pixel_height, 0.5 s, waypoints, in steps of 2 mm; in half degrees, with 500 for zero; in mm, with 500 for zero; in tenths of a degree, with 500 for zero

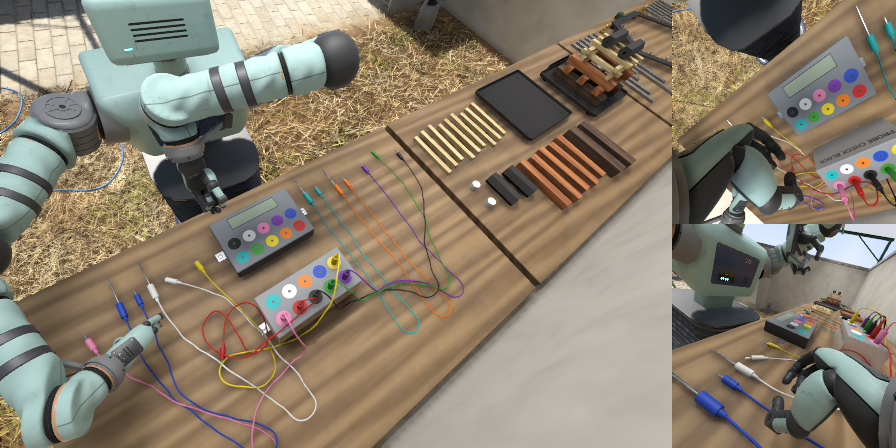R -303 715 109, -27 87 41, 77 -7 64, 10, tips 14 23 90, 15 56 92, 6 36 62. L -147 546 299, 62 40 -68, 46 -88 -10, 10, tips 14 -23 91, 15 -56 92, 5 -36 62. Base. Camera 1584, 12 88 46, 99 -14 0

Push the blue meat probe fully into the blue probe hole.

R127325422508504513501t499500500i499500500m500500500 L221210519500500500501t500500500i500501500m500500500 B500500500
